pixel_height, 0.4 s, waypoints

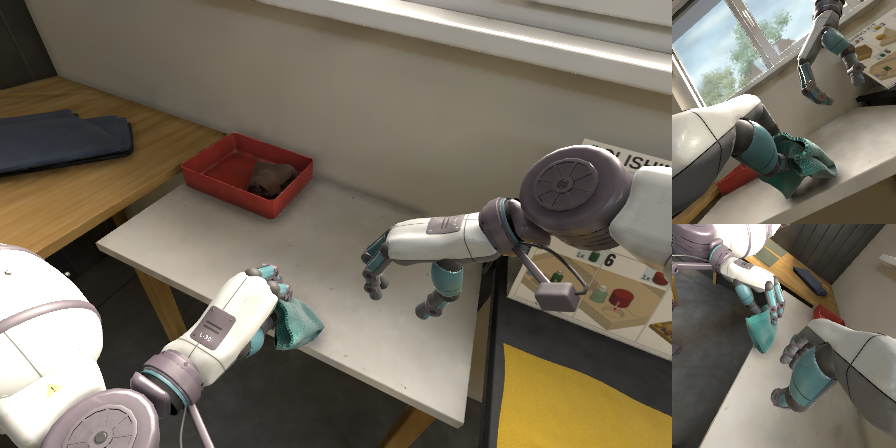R 139 384 271, 0 100 -1, -88 0 48, 50, tips 21 23 153, 29 93 155, 6 93 155. L -38 423 278, 31 69 66, -29 73 -62, 4, tips 19 -41 154, 25 -67 155, 3 -64 156. Base. Camera 514, 8 68 73, 99 -11 0

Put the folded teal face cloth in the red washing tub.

R400296131500500500499t500500500i500500500m500500500 L266244151505497498496t506466487i504522491m504514493 B500500500
